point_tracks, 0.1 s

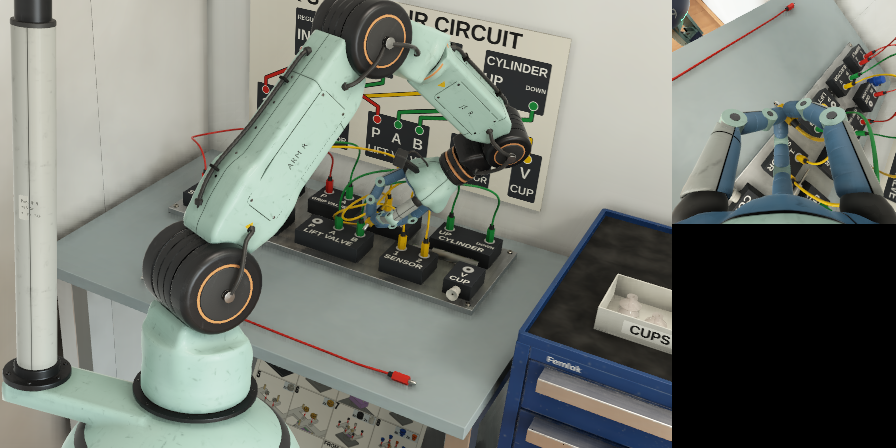R 67 -12 1612, -76 49 42, 16 -49 86, 2, tips 0 -5 141, 10 1 143, -11 2 143. Base. Camera 934, 6 -87 -49
0: (433.9, 179.2, 1.561)
1: (374.6, 219.1, 1.602)
2: (376.2, 212.8, 1.621)
3: (0.000, -0.005, 0.141)
4: (0.010, 0.001, 0.143)
5: (-0.011, 0.002, 0.143)
base: (0.000, 0.000, 0.000)

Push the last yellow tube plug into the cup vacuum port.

0: (462.7, 180.1, 1.550)
1: (404.1, 223.1, 1.591)
2: (403.1, 210.9, 1.613)
3: (0.000, 0.006, 0.133)
4: (-0.014, -0.007, 0.125)
5: (0.014, -0.007, 0.125)
